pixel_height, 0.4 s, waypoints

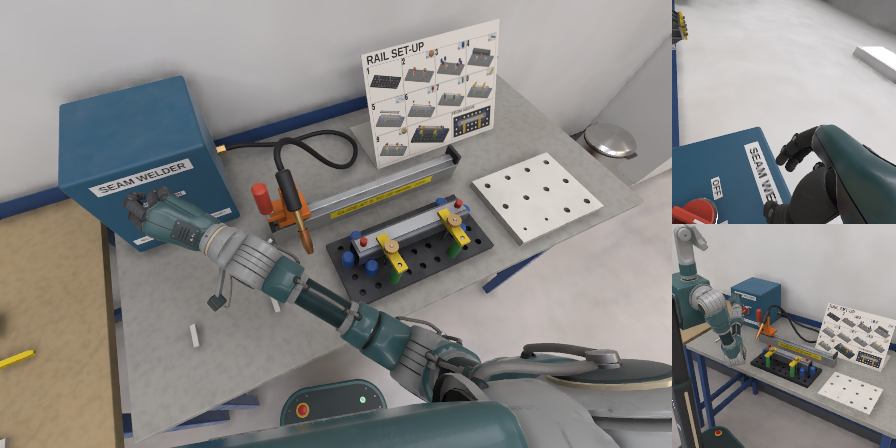R -322 464 314, -58 32 75, -67 -70 -23, 42, tips 15 18 124, 23 75 125, 7 76 126, -10 41 64, -21 39 57. Base. Head -9 59. Camera 701, 0 86 51, 100 0 0

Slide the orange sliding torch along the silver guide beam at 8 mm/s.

R177191262474499478499t500500500i500500500m500500500r500499501l500500502 B500500500
